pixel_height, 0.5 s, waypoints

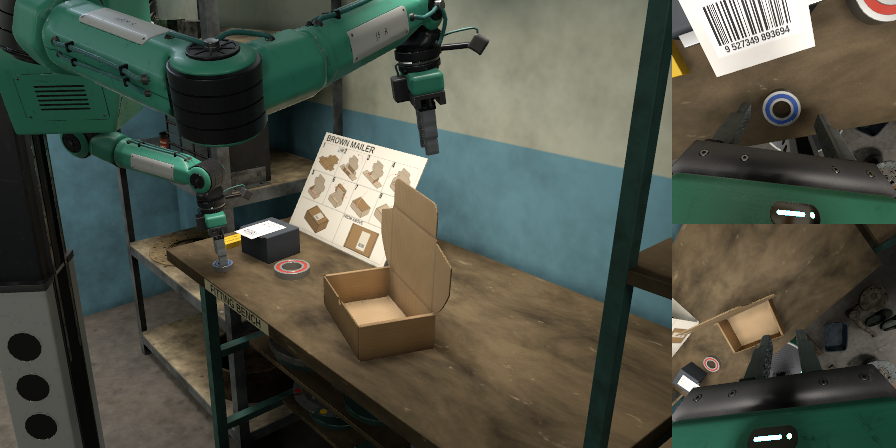R 145 233 996, 16 98 9, 7 8 -99, 30. L -301 629 1488, 9 100 1, 29 -2 -96, 82. Base. Camera 669, -1 35 94, 100 1 0

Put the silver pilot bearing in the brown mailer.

R428142436 L220261019500500500500 B500500500
